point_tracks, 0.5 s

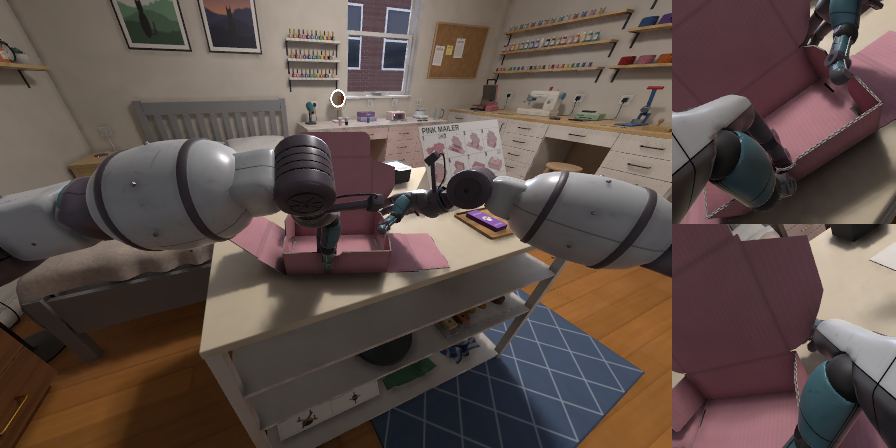R 95 1 614, -82 55 16, 4 -23 97, 119, tips 22 -44 130, 29 160 130, 5 160 131. L -18 80 506, 1 89 46, -1 46 -89, 0, tips 22 -47 152, 29 -64 154, 6 -64 152. Base. Head 1 32. Camera 1183, 0 -85 -53
0: (407.9, 198.5, 0.595)
1: (372.9, 229.8, 0.546)
2: (367.1, 218.0, 0.682)
3: (0.022, -0.044, 0.130)
4: (0.029, 0.160, 0.130)
5: (0.005, 0.160, 0.131)
10: (325.5, 209.8, 0.450)
11: (326.7, 261.0, 0.497)
12: (327.1, 255.6, 0.515)
13: (0.022, -0.047, 0.152)
14: (0.029, -0.064, 0.154)
15: (0.006, -0.064, 0.152)
base: (0.000, 0.000, 0.000)
head: (0.020, 0.558)

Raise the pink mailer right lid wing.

0: (410.5, 206.4, 0.553)
1: (372.3, 240.6, 0.505)
2: (367.0, 226.4, 0.641)
4: (0.030, 0.160, 0.130)
5: (0.005, 0.161, 0.131)
10: (326.0, 214.9, 0.457)
11: (326.7, 265.4, 0.502)
12: (327.2, 260.0, 0.520)
13: (0.026, -0.081, 0.136)
14: (0.028, -0.040, 0.142)
15: (0.007, -0.057, 0.148)
head: (0.021, 0.559)
